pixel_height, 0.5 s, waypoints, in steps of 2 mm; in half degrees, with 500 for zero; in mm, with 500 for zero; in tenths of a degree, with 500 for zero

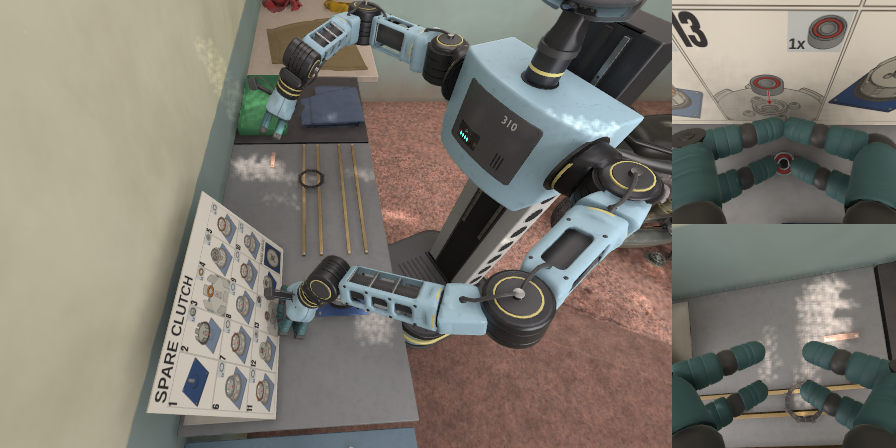R -165 556 690, -46 88 -9, 5 13 99, 25, tips 19 -21 109, 19 21 109, -19 21 109, -19 -21 109. L -96 737 254, -47 88 -3, -6 0 100, 0, tips 19 6 109, 19 -7 109, -19 -13 110, -19 13 110. Base. Camera 1450, 3 81 58, 100 -4 0

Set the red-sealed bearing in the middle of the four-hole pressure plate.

R267134447500500500501t500499500i500500500m500500500r500500500 L300298386500500499500t500499499i500502499m500504498r500496498 B500500500
